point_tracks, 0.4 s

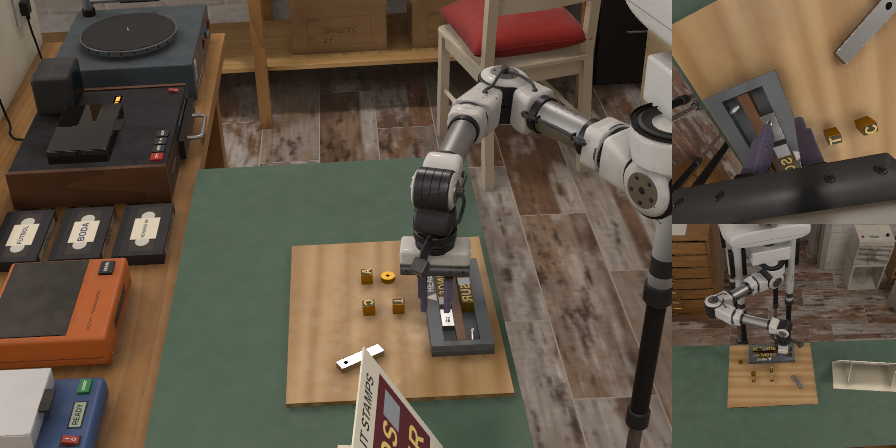R 166 133 1754, 6 83 55, -99 -2 14, 27. Base. Camera 1150, -5 -83 -55
0: (434.2, 243.2, 1.688)
1: (448.8, 303.1, 1.751)
2: (420.4, 302.1, 1.757)
base: (0.000, 0.000, 0.000)

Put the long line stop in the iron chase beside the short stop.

0: (379.4, 264.1, 1.653)
1: (394.0, 329.9, 1.705)
2: (370.3, 317.4, 1.735)
